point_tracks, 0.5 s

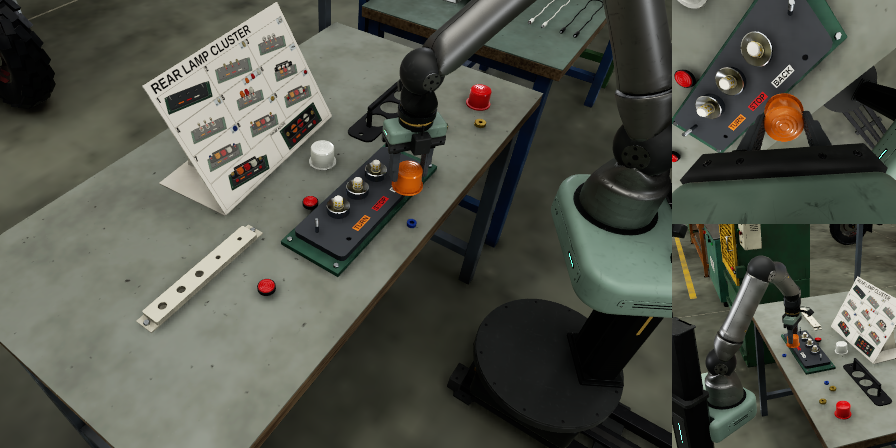R 146 -104 1070, 0 69 72, 97 -19 18, 52. Base. Camera 810, 1 -69 -73
0: (414.7, 120.8, 0.983)
1: (390.8, 173.7, 1.063)
2: (424.8, 167.6, 1.076)
base: (0.000, 0.000, 0.000)

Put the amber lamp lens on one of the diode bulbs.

0: (355.7, 121.9, 0.956)
1: (338.1, 175.6, 1.036)
2: (368.9, 170.3, 1.048)
